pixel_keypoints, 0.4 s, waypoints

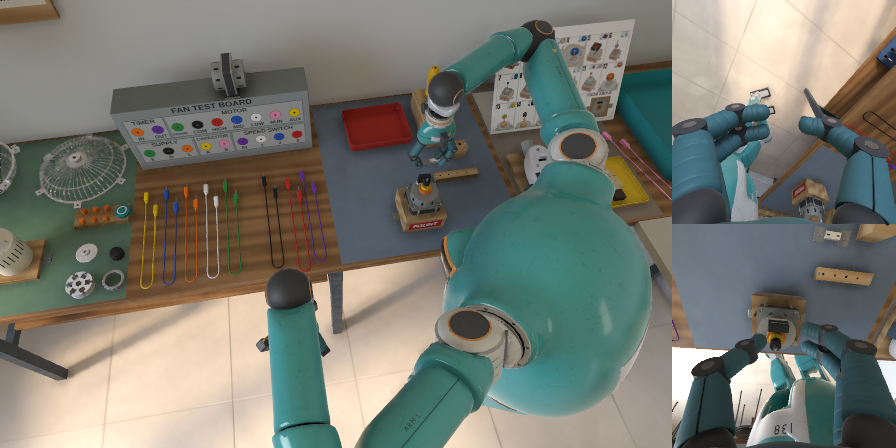R 238 -160 1116, 4 52 86, 95 -29 13, 38, tips 0 -28 145, 12 27 147, -12 27 147. L -67 227 876, 2 52 85, -63 -65 42, 28, tips 0 23 129, 12 -22 130, -12 -22 130. Base. Camera 1068, -1 -52 -85

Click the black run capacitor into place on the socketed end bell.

R621344505602393510622397498t500500500i500500500m500500500 L460637500458652501474683499t500500500i500500500m500500501 B500500500
